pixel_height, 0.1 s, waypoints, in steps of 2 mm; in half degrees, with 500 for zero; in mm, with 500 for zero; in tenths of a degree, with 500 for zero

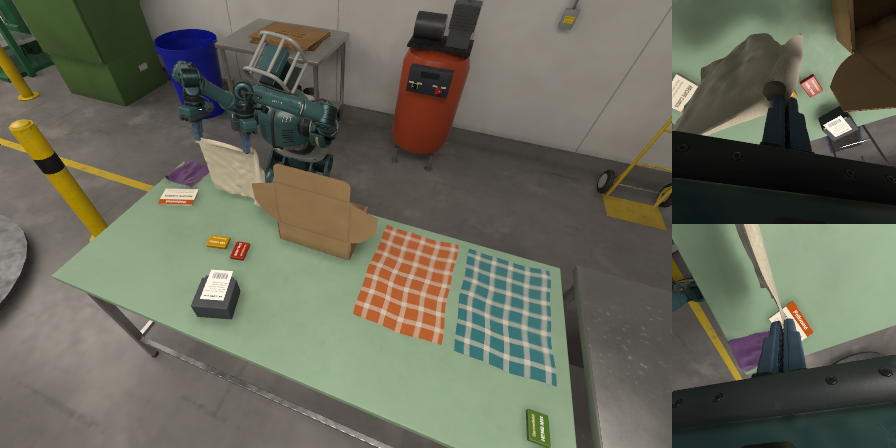R -502 714 1091, -8 98 -20, -35 -22 -91, 2. L -310 716 1017, -8 98 -20, 54 -13 -83, 2. Base. Camera 1857, 2 74 68, 100 -2 0

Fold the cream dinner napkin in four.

R194138572494500503499 L242151571494497503499 B500501500
